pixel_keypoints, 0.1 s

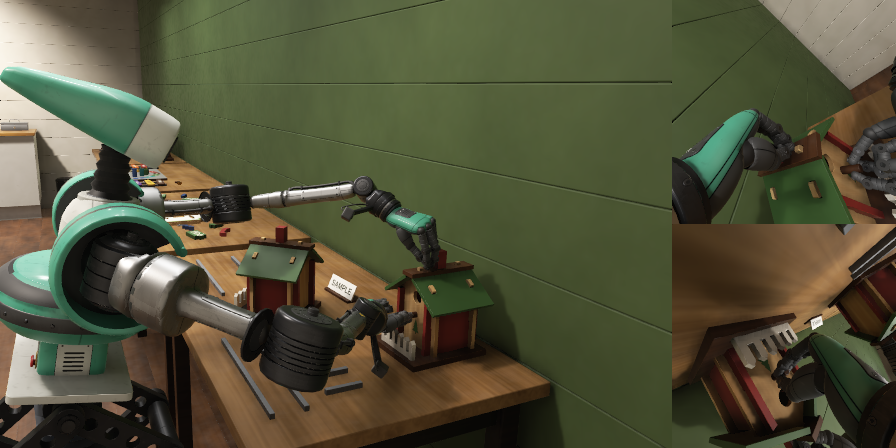R 157 207 1274, 82 -10 56, -51 31 80, 0, tips 14 41 122, 22 47 123, 6 62 128, -10 43 56, -22 42 51. L 202 86 1278, 39 91 13, -64 17 75, 0, tips 15 -47 123, 24 -51 125, 8 -53 125, -10 -43 56, -22 -42 51. Base. Camera 576, 2 -97 -23

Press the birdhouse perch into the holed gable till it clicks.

R527654500572638500567640500t503507498i500501501m499485494r500500500l501499500 L571496502585570506595569502t503477489i497511495m497513493r500500500l500500500 B500500500
